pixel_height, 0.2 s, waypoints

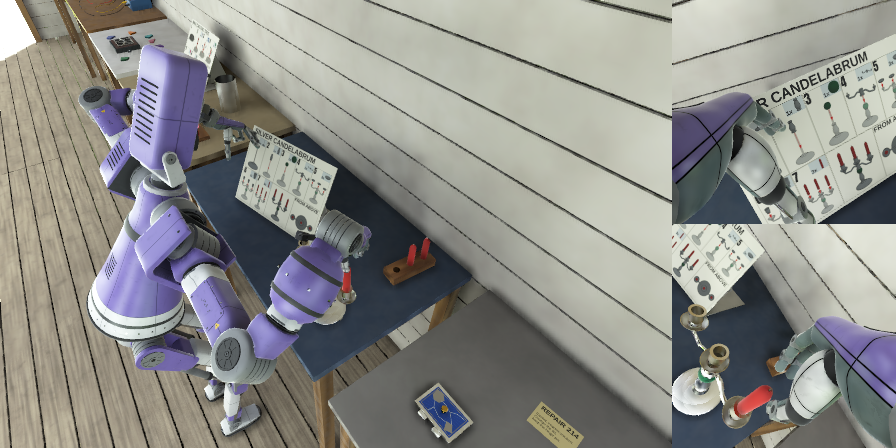R 27 716 616, 1 100 0, 34 0 94, 35, tips 14 22 124, 24 72 125, 6 72 125, -10 40 66. L -334 782 1183, 22 94 -26, -77 1 -64, 96, tips 15 12 123, 23 -101 126, 6 -106 125, -10 -40 66. Base. Camera 1035, -1 70 72, 100 1 0

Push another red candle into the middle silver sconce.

R361254333500502500501t500499500i500500500m500500500r500501500 L242150251500500500500t500499500i500496498m500500500r500499499 B500500500
